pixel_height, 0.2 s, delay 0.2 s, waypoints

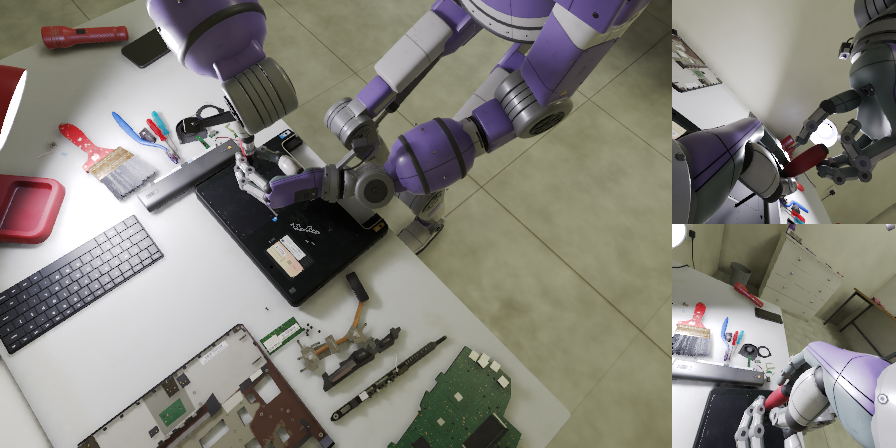R -96 627 472, -1 100 -4, -24 3 97, 31, tips 15 24 124, 24 70 125, 6 70 125, -10 40 66. L -102 681 470, -80 2 60, 60 5 80, 10, tips 16 -30 124, 21 -55 126, 4 -55 125, -9 -35 99. Base. Camera 788, 7 89 45, 100 -8 0

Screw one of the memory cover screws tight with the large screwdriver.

R243137159500501500480t500510500i500489500m500489500r500500500 L246157107500500500501t500500500i500500500m500500500r500501500 B500500500
